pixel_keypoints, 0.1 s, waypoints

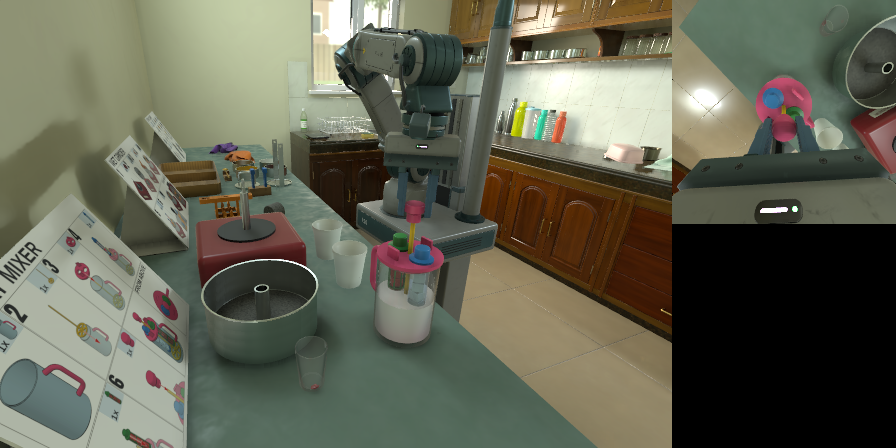R 132 -26 587, -2 93 38, -98 -10 19, 32. Base. Camera 447, 1 -93 -38

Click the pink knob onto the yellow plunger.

R584376506589485508563482505 B500500500
